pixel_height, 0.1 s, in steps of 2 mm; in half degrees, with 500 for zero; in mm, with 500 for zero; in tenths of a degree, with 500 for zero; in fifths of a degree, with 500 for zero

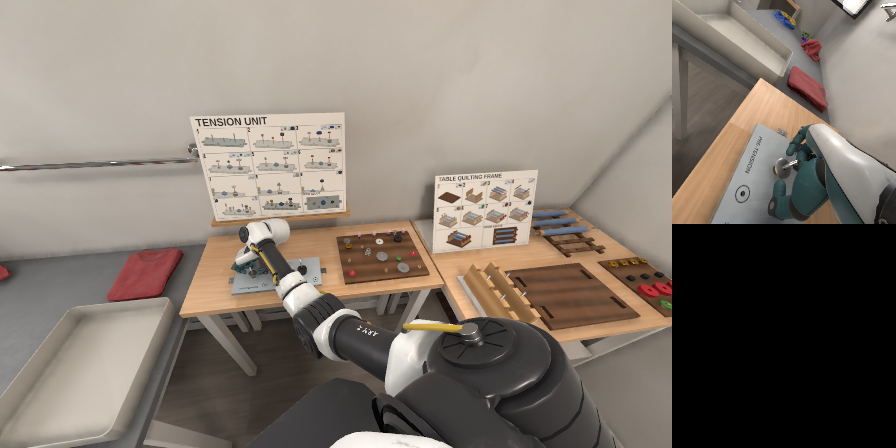R -281 658 460, 0 100 0, -100 0 2, 23, tips 16 20 107, 16 73 108, 6 43 71, -10 40 62, -22 41 55. Base. Head -37 41. Camera 1483, 1 67 74, 100 -1 0

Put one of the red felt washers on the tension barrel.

R252273413500500500499t500501500i500499500m500500504r500500504l501498505 B500500500
